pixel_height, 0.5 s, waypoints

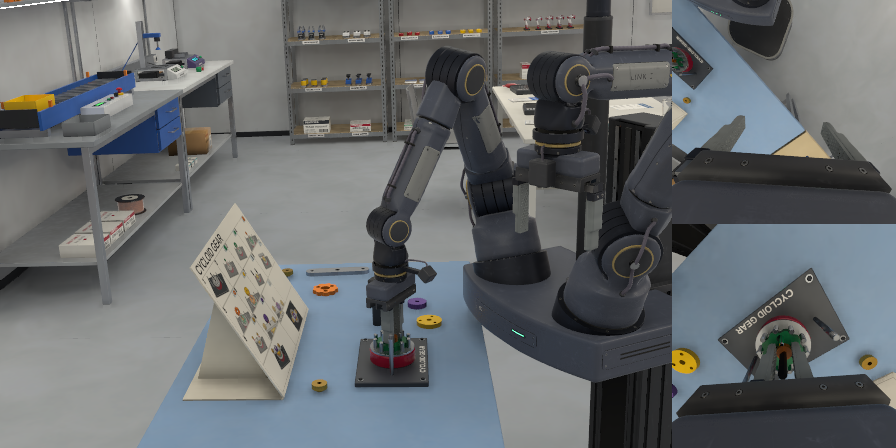R 77 710 1556, 0 100 0, -57 0 -82, 21. L 298 392 1188, 0 100 0, 64 0 -76, 110. Base. Camera 775, -1 29 96, 100 5 0

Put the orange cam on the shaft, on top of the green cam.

R392334064500500500515 L554231382500500500500 B500500500
